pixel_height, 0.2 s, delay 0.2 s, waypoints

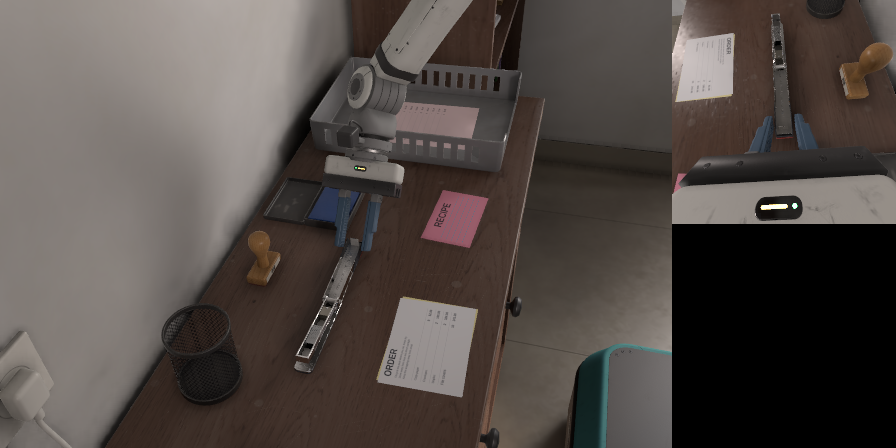R -21 669 763, -21 76 -61, -95 0 32, 30. Camera 698, -4 64 77, 100 7 0

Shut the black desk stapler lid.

R352244025500500500500
